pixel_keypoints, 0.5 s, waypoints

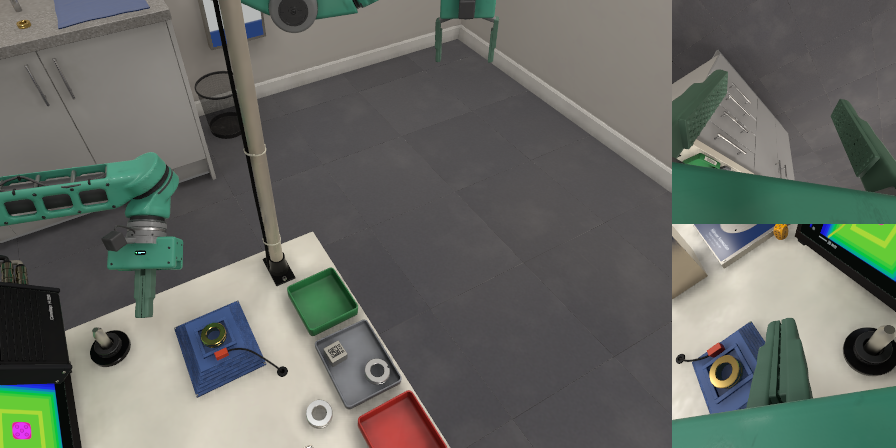R -320 163 782, 3 99 -16, -100 3 0, 0. L 292 -383 1067, 10 76 64, 96 10 -27, 104. Base. Camera 1711, -1 -65 -76

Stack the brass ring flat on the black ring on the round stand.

R332534522361631530325642519 L630164500 B500500500
